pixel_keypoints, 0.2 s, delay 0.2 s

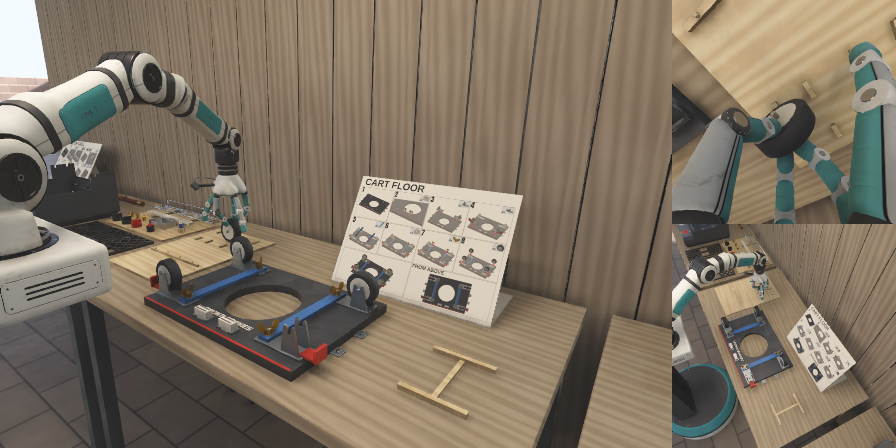R -327 -8 1318, -1 96 28, 60 -22 77, 20, tips 0 -19 145, 93 -30 144, 9 15 145, -9 15 145, -94 -30 144. Base. Camera 464, 1 -96 -28

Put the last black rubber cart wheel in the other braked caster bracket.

R416432438414494444420491436t500528479i496502502m488475482r512477483l501500500 B500500500
